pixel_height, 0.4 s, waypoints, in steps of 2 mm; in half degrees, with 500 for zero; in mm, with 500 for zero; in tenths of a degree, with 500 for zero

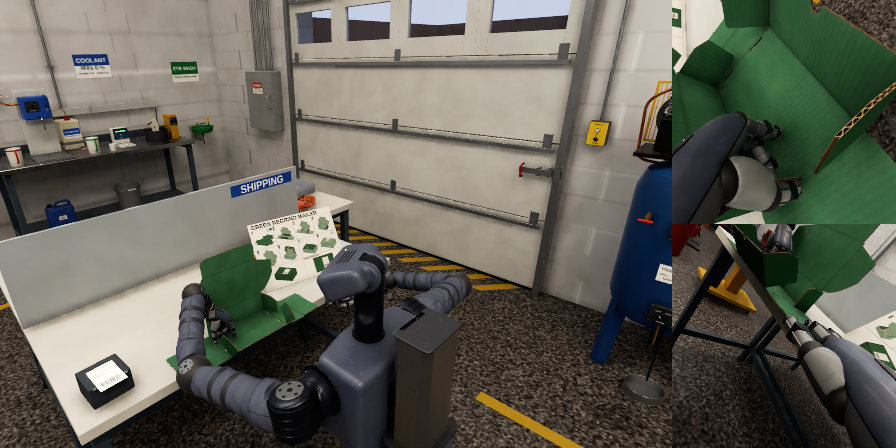R 27 976 1397, -45 89 -8, -88 -45 -16, 29, tips 55 104 75, 27 144 97, 4 153 102, -17 145 97, -40 123 85. L -434 913 1166, -22 97 -7, -71 -21 -67, 26, tips 16 -35 126, 21 -105 124, 5 -46 104, -13 -107 121, -29 -105 102. Base. Camera 1739, -1 38 92, 100 2 0

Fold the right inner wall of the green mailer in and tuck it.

R336321364500500500500t500500500i500500500r500500500l500501501 L218341407497499502485t501478492i500499500m501508496r500500500l500499499 B500500500
